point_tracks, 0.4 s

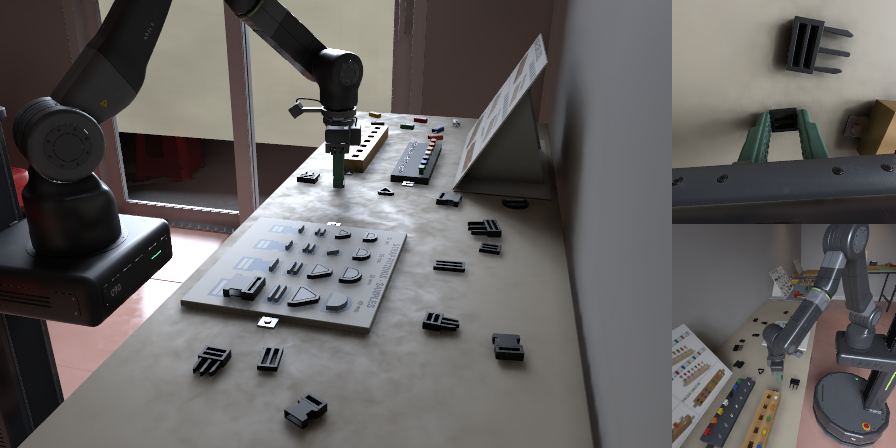R 6 -93 1288, 0 91 41, 7 -40 91, 27. Base. Camera 457, 0 -91 -41
0: (337.8, 121.9, 1.240)
1: (337.1, 182.2, 1.267)
2: (338.5, 174.6, 1.310)
base: (0.000, 0.000, 0.000)

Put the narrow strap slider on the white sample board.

0: (337.7, 118.5, 1.237)
1: (337.1, 178.1, 1.269)
2: (338.2, 172.3, 1.302)
